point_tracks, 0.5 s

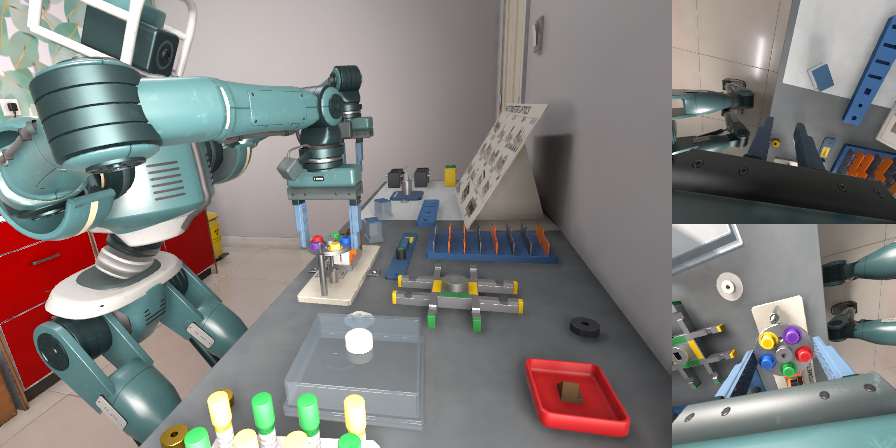R -10 26 625, 8 95 29, -95 -2 31, 77. L 39 -141 954, 8 95 29, 95 2 -31, 30. Base. Camera 290, -8 -95 -29
0: (322.2, 166.1, 0.590)
1: (357.3, 239.7, 0.610)
2: (301.5, 237.9, 0.640)
10: (347.3, 117.5, 0.919)
11: (360.2, 166.6, 0.946)
12: (341.1, 167.2, 0.962)
base: (0.000, 0.000, 0.000)

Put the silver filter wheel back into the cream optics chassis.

0: (322.8, 173.3, 0.593)
1: (356.3, 246.2, 0.614)
2: (303.5, 244.3, 0.643)
